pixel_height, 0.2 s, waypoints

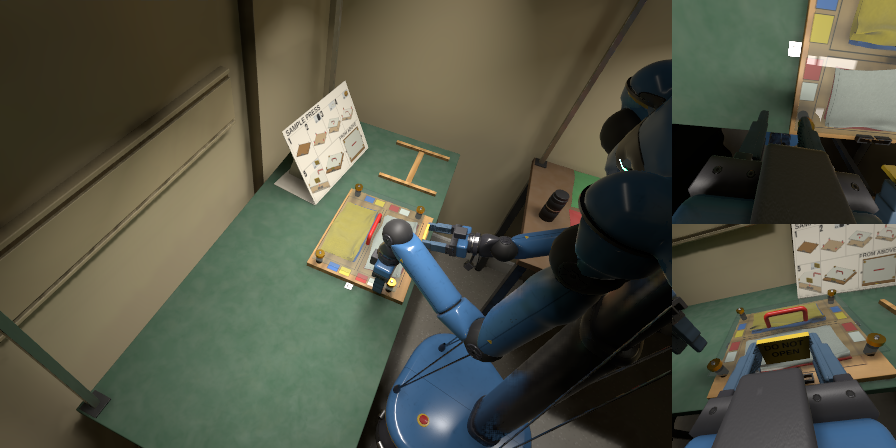R 382 954 801, -89 26 37, 39 1 92, 69. L 223 982 637, 0 100 0, 47 0 88, 43. Base. Camera 1069, 7 75 65, 100 -9 0

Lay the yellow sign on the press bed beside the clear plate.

R425240084500500500478 L380281087 B500500500
